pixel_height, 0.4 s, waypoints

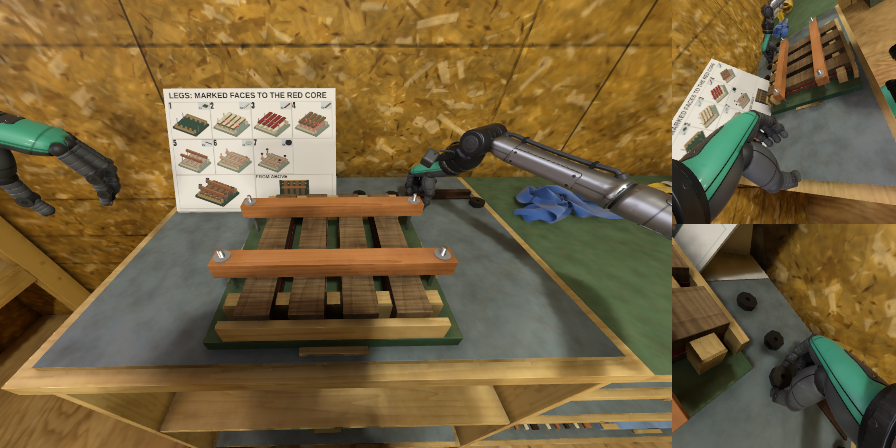R 216 332 511, -1 100 0, -40 -1 92, 19, tips 15 23 125, 15 70 126, 6 43 74, -10 40 66, -21 39 60. L -390 184 284, 0 100 0, -90 0 -44, 55, tips 15 -12 124, 21 -82 126, 4 -81 125, -13 -82 122, -28 -84 109. Base. Head 0 26. Camera 742, 0 63 78, 100 0 0

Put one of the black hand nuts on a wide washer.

R415200410500500500483t501515496i502486496m500500497r500500497l501500497 L075200558500501500499t500501500i500500500m500499500r500500500l500500500 B500500500
